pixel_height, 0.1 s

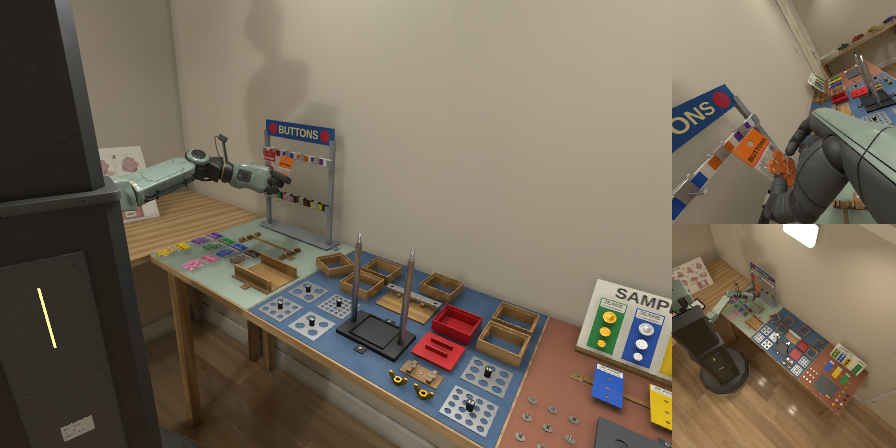R -163 312 1175, 58 36 74, 79 -1 -61, 24, tips 23 26 129, 22 85 132, 8 54 76, -14 51 68. Base. Camera 552, 2 36 93, 100 -4 0

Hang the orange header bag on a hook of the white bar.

R284177244501501497485t499505498i501492497m500500500r500500500 B500500500
